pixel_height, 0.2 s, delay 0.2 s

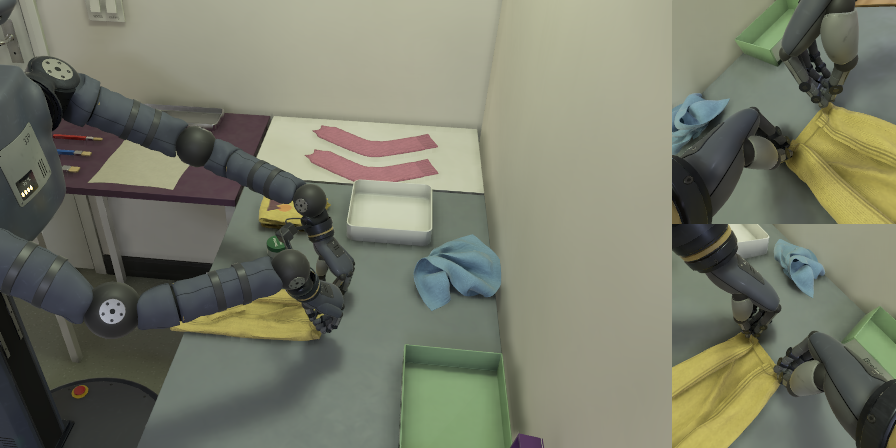R -37 985 978, -27 95 17, 92 21 33, 0, tips 14 45 122, 23 52 126, 3 50 125, -12 51 121, -27 53 109. L -14 1019 1074, -23 97 -11, -84 -14 53, 0, tips 14 -42 124, 21 -51 126, 4 -47 125, -12 -47 121, -28 -49 110. Base. Camera 1042, 1 60 80, 100 -1 0

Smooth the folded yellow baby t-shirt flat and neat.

R313315057t500501500i499498499m500500500r500500500l500500500 L325296021499500499501t503489496i500508497m500501500r500500500l500500500
